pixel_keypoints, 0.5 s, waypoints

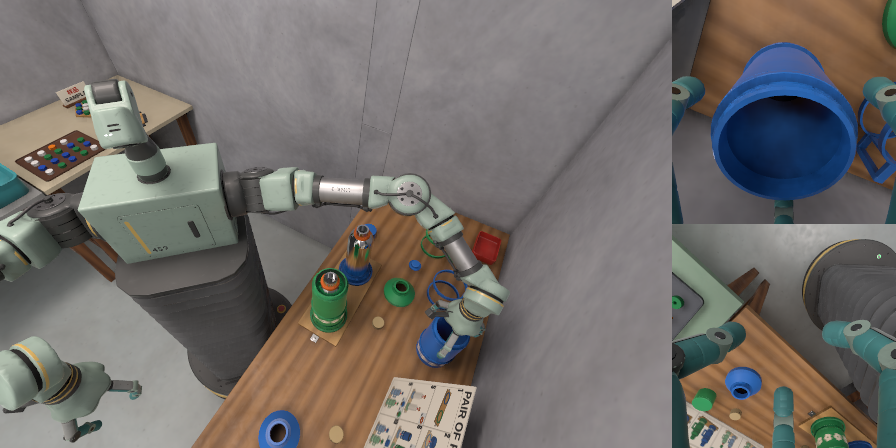R -460 360 623, -5 63 78, 23 -75 62, 68, tips 0 -42 147, 36 21 147, -36 21 147. L 322 305 865, -5 62 78, -46 -71 54, 130, tips 0 73 147, 63 -37 147, -63 -36 147. Base. Camera 1025, 4 -63 -78

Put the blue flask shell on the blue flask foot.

R238742500259801497290725503i500500500m499500500 L627634503597628499628694505t500491500i494504500m506504500 B500500499
